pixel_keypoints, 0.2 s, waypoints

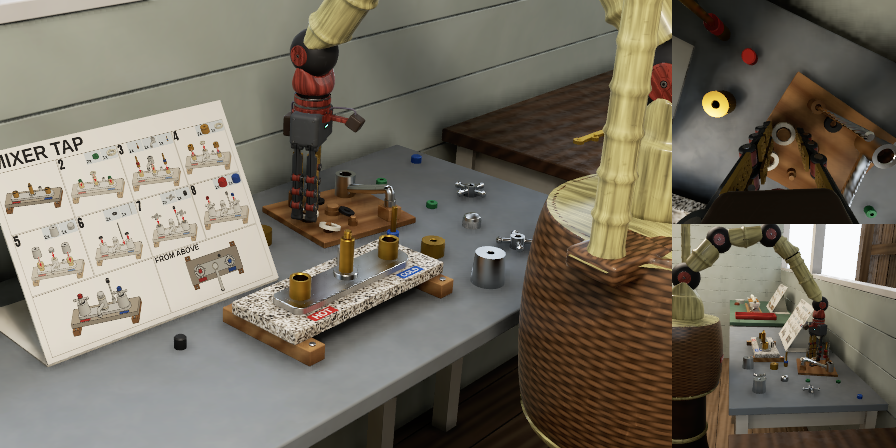R -49 -35 1993, -4 92 39, 29 -36 88, 36. Base. Camera 810, 4 -92 -40

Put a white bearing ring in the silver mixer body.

R474354495470454503474448488 B500500500
